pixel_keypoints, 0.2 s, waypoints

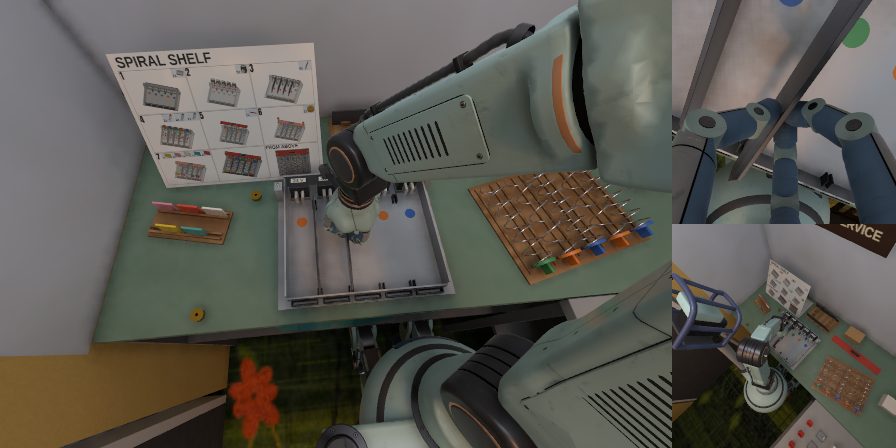R 27 18 561, -4 44 90, 100 -7 7, 0, tips 0 -10 146, 6 4 145, -5 4 146. Base. Camera 602, 0 -43 -90

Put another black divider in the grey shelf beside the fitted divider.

R518477521505515519517513521t500517490i481488487m519488485 B500500500
